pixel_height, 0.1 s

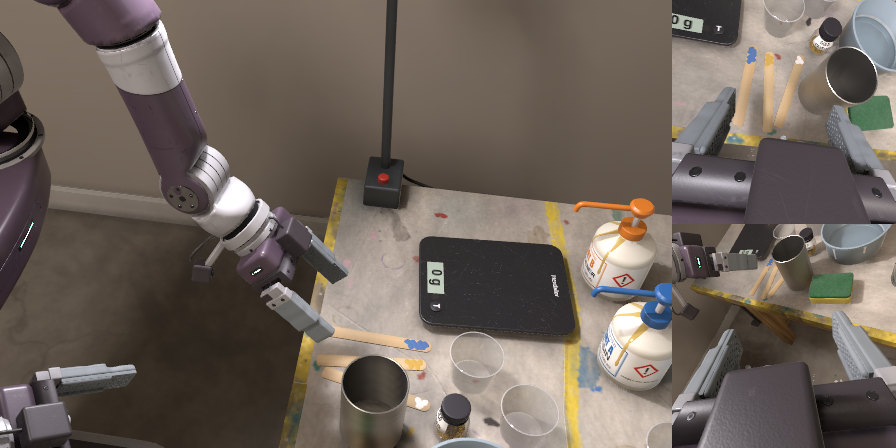R -181 629 335, 74 50 46, 41 21 -89, 94. L 2 710 551, 68 70 -21, -17 -13 -98, 94. Camera 839, 1 72 69, 100 -2 0

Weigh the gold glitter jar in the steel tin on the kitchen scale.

R133425210500500500500 L321340133506533480500
